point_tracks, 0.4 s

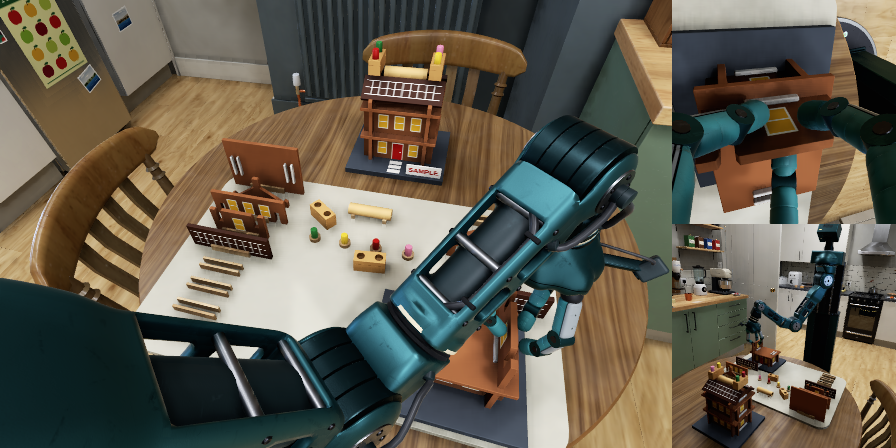R 220 127 472, -7 84 54, -71 33 -61, 23, tips 0 -21 153, 17 10 153, -17 10 153. Base. Camera 588, -5 -67 -74
0: (553.4, 248.2, 0.407)
1: (524.3, 319.6, 0.485)
2: (509.1, 337.5, 0.458)
3: (0.000, -0.021, 0.153)
4: (0.017, 0.010, 0.153)
5: (-0.017, 0.010, 0.153)
base: (0.000, 0.000, 0.000)

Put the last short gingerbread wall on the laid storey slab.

0: (556.9, 241.9, 0.400)
1: (527.4, 315.1, 0.478)
2: (511.1, 334.0, 0.450)
3: (0.000, -0.021, 0.152)
4: (0.018, 0.010, 0.152)
5: (-0.018, 0.011, 0.153)
